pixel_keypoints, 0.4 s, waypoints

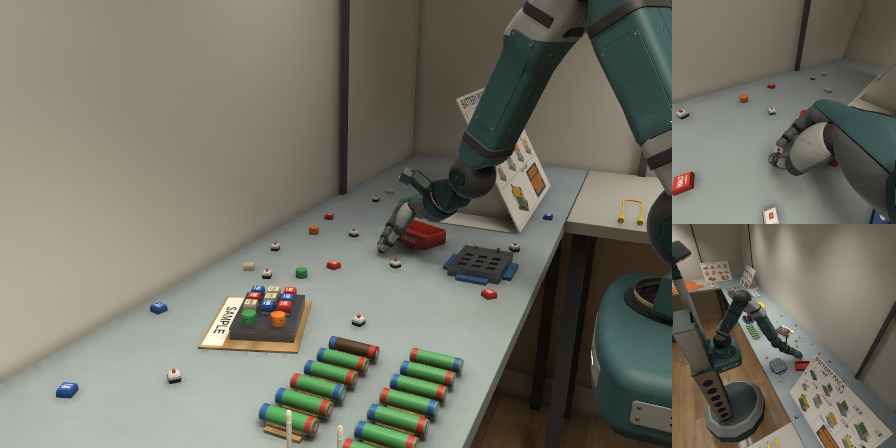R 89 37 1190, -58 77 26, 1 -31 95, 3, tips 16 34 124, 16 60 125, 7 43 70. Base. Camera 426, 1 -95 -31

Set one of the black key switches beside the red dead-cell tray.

R585455500546532503546528498t500502499i500499500m500500500 B500500500
